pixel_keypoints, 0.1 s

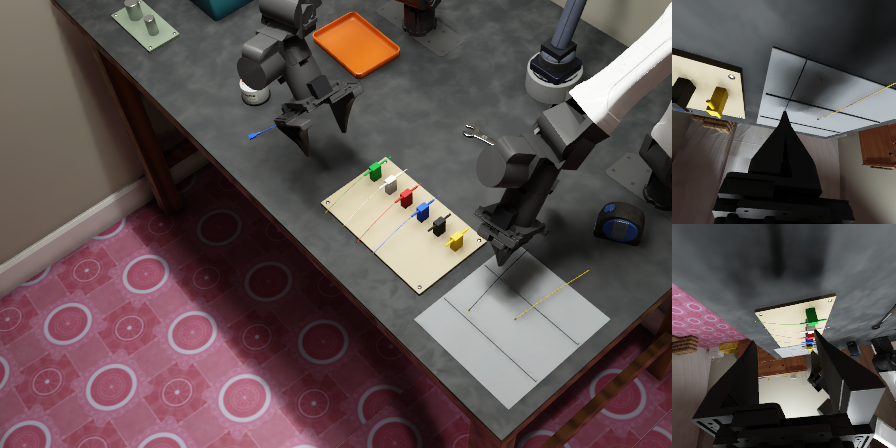R -21 -144 1399, 44 82 36, 77 -55 32, 75. L 261 56 1290, -32 83 46, 71 53 -46, 0. Camera 1933, -9 -59 -81

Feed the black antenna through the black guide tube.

R455278500 L700460500674564499660550501
